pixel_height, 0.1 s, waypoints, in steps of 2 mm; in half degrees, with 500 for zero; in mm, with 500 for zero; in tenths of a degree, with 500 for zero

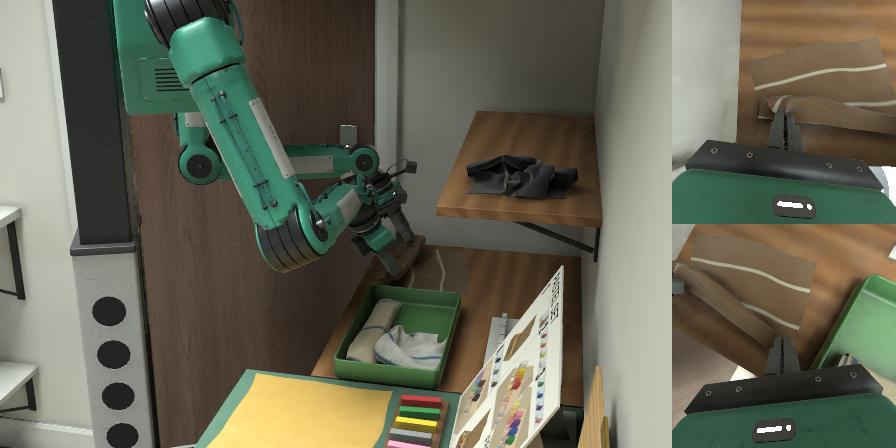R 114 775 1780, 44 88 20, 40 0 -91, 2. L 161 773 1973, 49 86 -10, -37 11 -92, 3. Base. Camera 1629, 0 35 94, 100 1 0

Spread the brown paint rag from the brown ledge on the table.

R381279413495493511501 L398244414497499514500 B500500500
